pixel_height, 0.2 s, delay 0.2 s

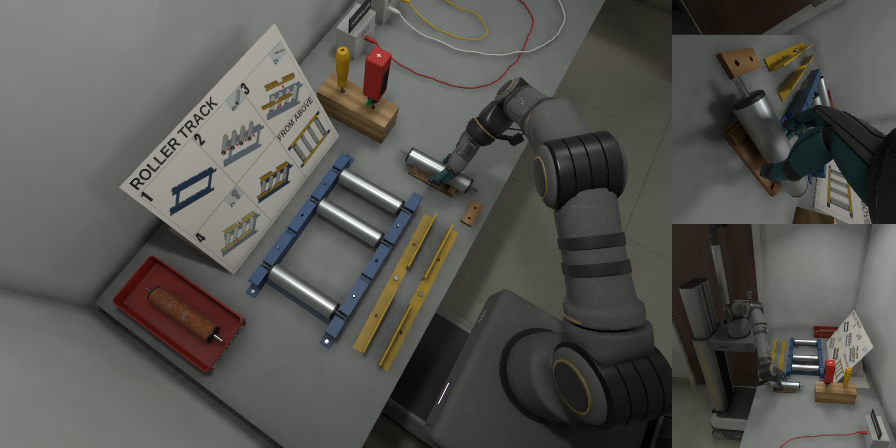R 242 781 428, -32 92 20, -54 0 -84, 47, tips 13 9 105, 20 69 105, 6 69 105. Base. Camera 813, 0 94 35, 100 0 0

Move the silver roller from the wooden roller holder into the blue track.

R439169031500500500492t500504500i500495500m500495500
